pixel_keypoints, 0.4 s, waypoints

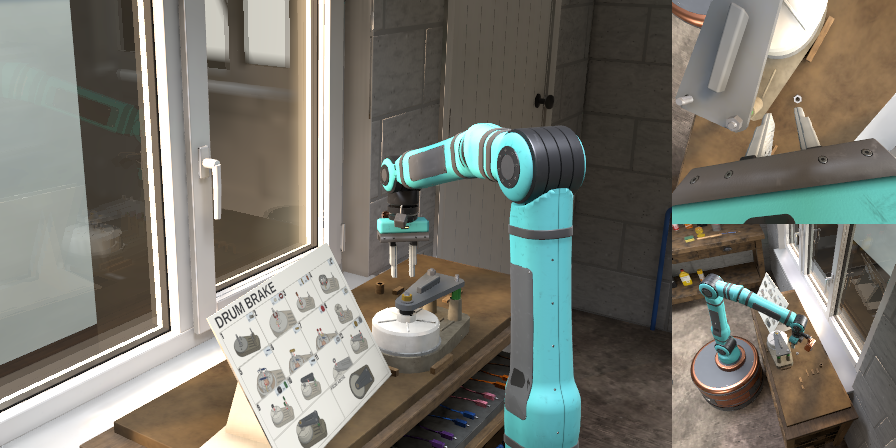R 153 108 1949, 2 98 18, -100 3 -9, 29. Base. Camera 1564, 1 -95 -31

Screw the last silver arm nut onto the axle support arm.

R549533513562605519548613505 B500500500
